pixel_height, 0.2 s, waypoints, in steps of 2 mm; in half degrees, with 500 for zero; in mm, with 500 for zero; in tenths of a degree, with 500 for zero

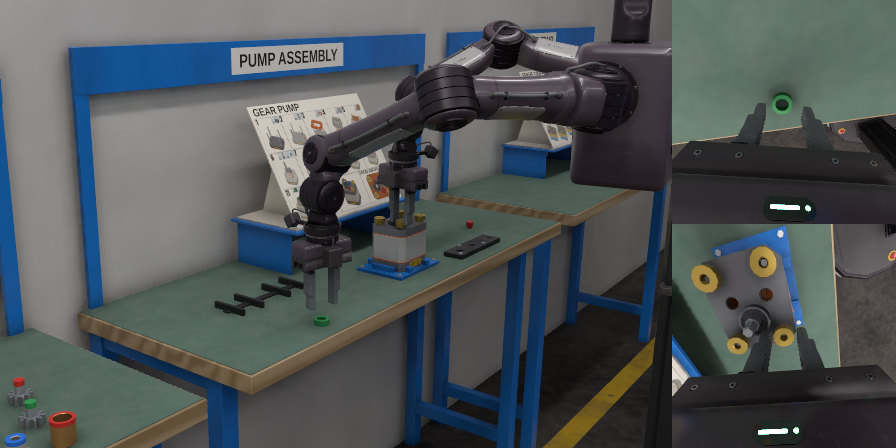R 151 461 1800, -1 100 0, 69 1 -72, 31. L -24 546 1489, 0 100 0, 79 0 61, 43. Base. Camera 1444, 0 26 97, 100 -1 0

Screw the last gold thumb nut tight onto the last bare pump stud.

R400217491501390501500 L321299449500501501500 B500500500
